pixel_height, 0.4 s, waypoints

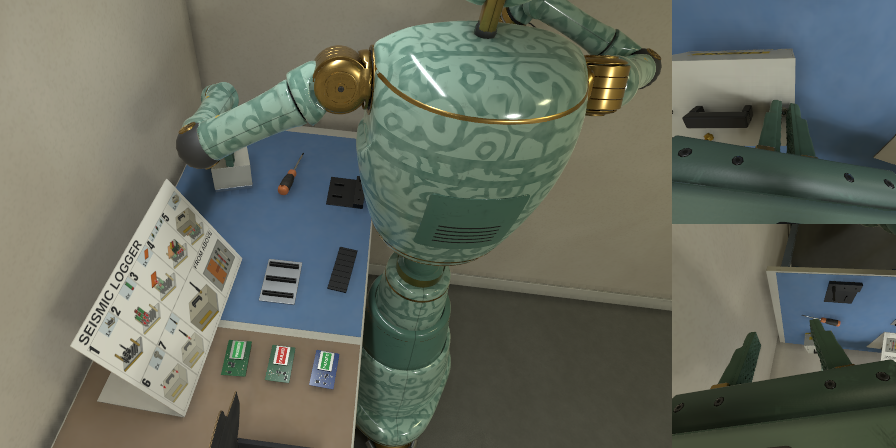R 383 649 1164, -47 85 22, 2 26 -97, 58. L -257 932 1045, 0 100 2, -3 2 -100, 8. Base. Camera 1040, 4 75 66, 100 -5 0

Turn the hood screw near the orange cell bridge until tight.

R469056392 L229159110500603502492 B500500500
